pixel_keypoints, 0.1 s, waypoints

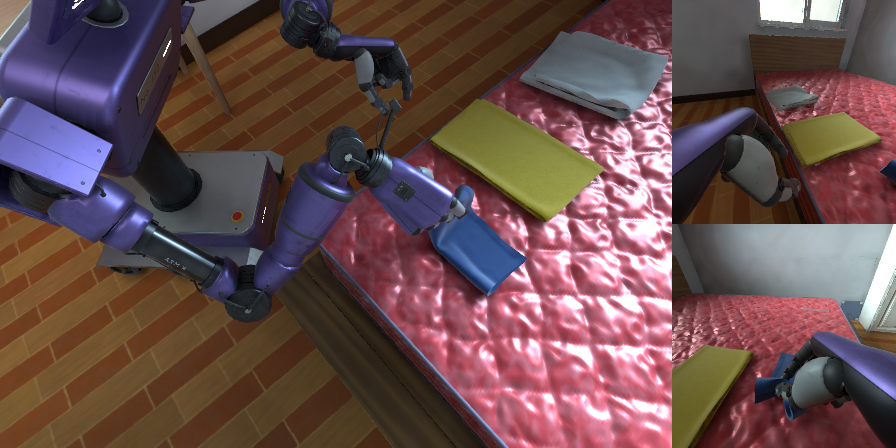R 294 -60 963, 58 7 81, 58 67 -46, 0, tips 27 84 214, 27 113 218, 11 79 109, -18 75 98, -39 73 89. L 175 -366 1089, 47 77 43, -79 58 -20, 33, tips 26 -40 218, 27 -123 220, 11 -76 130, -17 -70 116, -37 -68 104. Camera 1363, -13 -49 -86

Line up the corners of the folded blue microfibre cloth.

R612485484624488485630495485t503519491i504477493m500500500r500500500l501500500 L541257500551321500564308500t500500500i500500500m500500499r500500500l500500499
